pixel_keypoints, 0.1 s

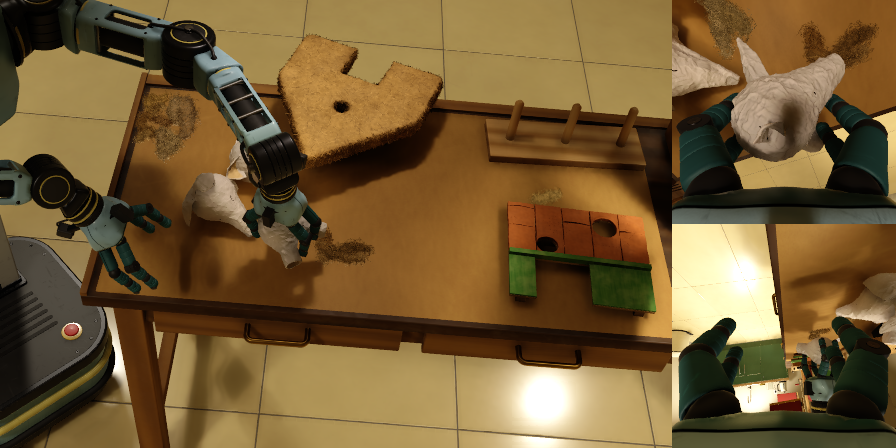R -305 48 1531, 55 51 67, 8 -83 56, 99, tips 19 -58 131, 19 58 131, -19 58 131, -19 -58 131. L -91 14 1628, 1 52 85, 91 35 -23, 80, tips 18 49 131, 19 -48 131, -19 -43 131, -19 46 132. Camera 1342, 7 -65 -76

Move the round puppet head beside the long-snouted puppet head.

R264504517321595514324502517i500500500m500500500r500500500 L419478488446541493399524485t500485500i500521500m500519499r500479499
